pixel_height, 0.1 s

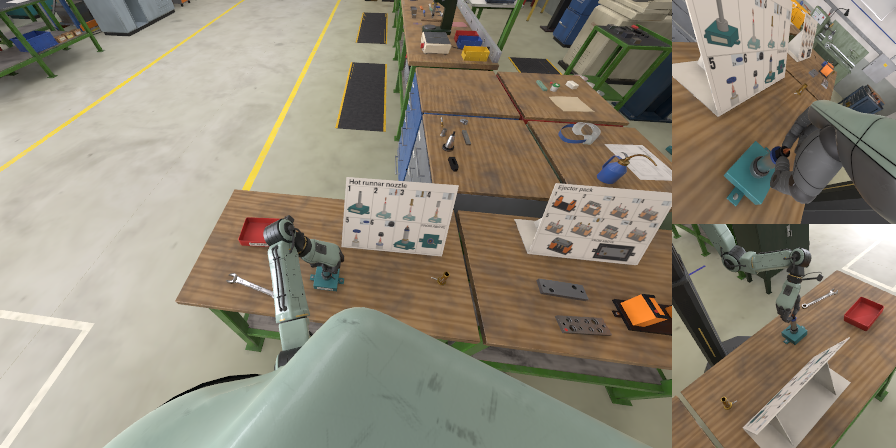R -33 805 442, 0 100 0, 100 0 4, 6, tips 22 36 128, 24 71 130, 8 53 87, -13 48 77. Base. Head -62 52. Camera 926, 0 79 62, 100 0 0

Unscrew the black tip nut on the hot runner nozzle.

R326265121500478501494t500507498i501493497m500500496r500500496 B500500500
